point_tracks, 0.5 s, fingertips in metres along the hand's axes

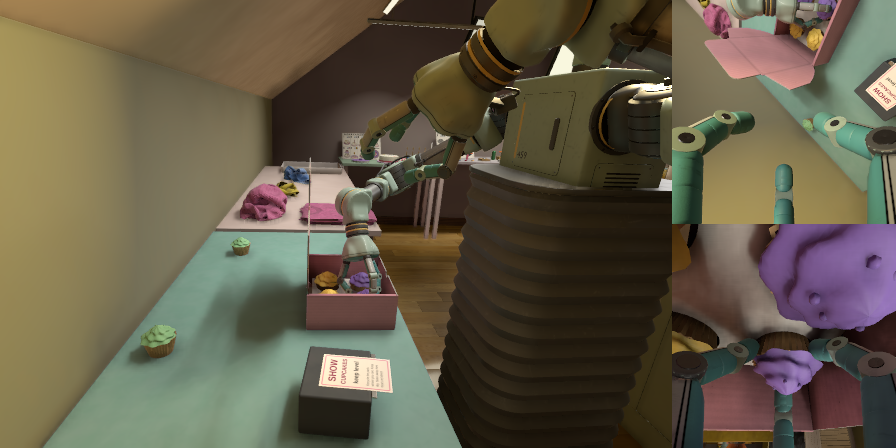R 75 178 881, 13 97 -19, 97 -16 -18, 50, tips 0 -33 147, 28 17 146, -28 15 146. L 79 -97 482, -46 40 79, 64 77 -3, 61, tips 0 38 147, 33 -19 147, -33 -19 147. Base. Camera 480, 4 -95 -30
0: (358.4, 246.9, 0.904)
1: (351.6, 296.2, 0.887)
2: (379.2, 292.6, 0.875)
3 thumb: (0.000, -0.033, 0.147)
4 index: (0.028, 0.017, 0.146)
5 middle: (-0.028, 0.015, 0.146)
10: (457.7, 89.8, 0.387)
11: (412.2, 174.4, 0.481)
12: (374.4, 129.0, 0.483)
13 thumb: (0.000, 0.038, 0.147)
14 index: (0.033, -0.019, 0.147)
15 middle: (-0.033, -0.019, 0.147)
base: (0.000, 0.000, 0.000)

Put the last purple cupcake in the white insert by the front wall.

0: (359.4, 225.6, 0.891)
1: (348.6, 275.6, 0.875)
2: (383.9, 270.9, 0.861)
3 thumb: (0.000, -0.044, 0.147)
4 index: (0.038, 0.022, 0.146)
5 middle: (-0.037, 0.021, 0.146)
10: (403.4, 112.8, 0.424)
11: (372.6, 187.4, 0.515)
12: (352.8, 150.0, 0.534)
13 thumb: (0.000, 0.032, 0.147)
14 index: (0.028, -0.016, 0.147)
15 middle: (-0.028, -0.016, 0.147)
